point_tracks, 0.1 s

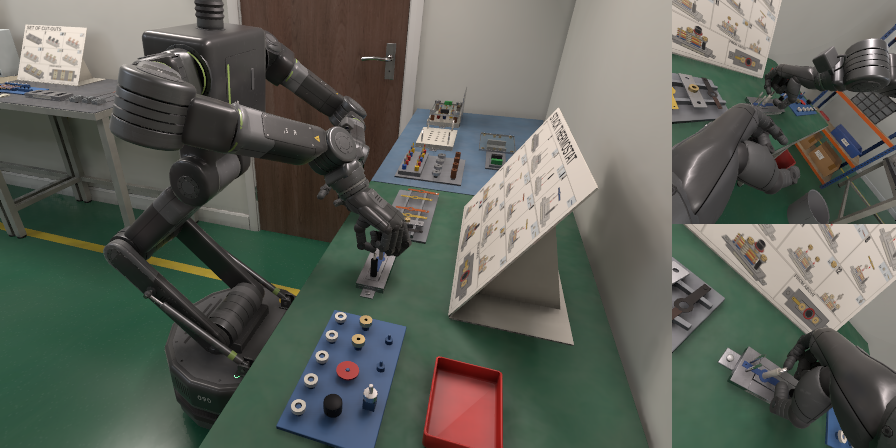R 86 62 817, -4 92 40, 94 18 -31, 8, tips 17 30 107, 18 63 108, 6 43 71, -9 40 64, -21 39 58. L -12 -57 947, -67 53 -52, -73 -35 59, 19, tips 15 -23 125, 15 -71 125, 6 -44 74, -10 -40 66, -21 -39 60. Base. Camera 491, 1 -87 -50
0: (385.1, 196.5, 0.769)
1: (372.5, 253.7, 0.821)
2: (386.6, 256.6, 0.813)
3: (0.017, 0.030, 0.107)
4: (0.018, 0.063, 0.108)
5: (0.006, 0.043, 0.071)
6: (-0.009, 0.040, 0.064)
7: (-0.021, 0.039, 0.058)
10: (363.8, 172.1, 1.009)
11: (323.3, 194.5, 0.958)
12: (336.1, 200.1, 0.935)
13: (0.015, -0.023, 0.125)
14: (0.015, -0.071, 0.125)
15: (0.006, -0.044, 0.074)
16: (-0.010, -0.040, 0.066)
17: (-0.021, -0.039, 0.060)
base: (0.000, 0.000, 0.000)

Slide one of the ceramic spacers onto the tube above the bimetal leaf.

0: (385.7, 179.4, 0.742)
1: (373.6, 237.4, 0.802)
2: (388.0, 240.3, 0.794)
3: (0.017, 0.029, 0.107)
5: (0.006, 0.043, 0.073)
6: (-0.009, 0.040, 0.066)
7: (-0.021, 0.039, 0.059)
10: (363.6, 172.1, 1.009)
11: (323.1, 194.4, 0.958)
12: (336.0, 200.0, 0.935)
14: (0.014, -0.071, 0.125)
15: (0.006, -0.044, 0.075)
16: (-0.010, -0.041, 0.066)
